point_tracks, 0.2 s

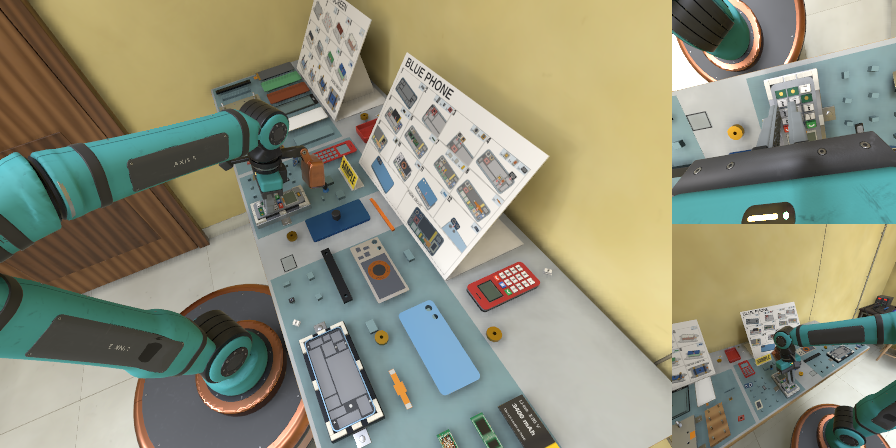R -168 -46 845, -9 69 72, -37 -69 62, 12. Camera 646, -15 -61 -77
0: (265.0, 165.7, 0.759)
1: (269.4, 208.9, 0.835)
2: (266.2, 200.5, 0.855)

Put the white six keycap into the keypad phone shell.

0: (264.9, 165.8, 0.759)
1: (270.1, 211.1, 0.831)
2: (265.4, 198.7, 0.860)
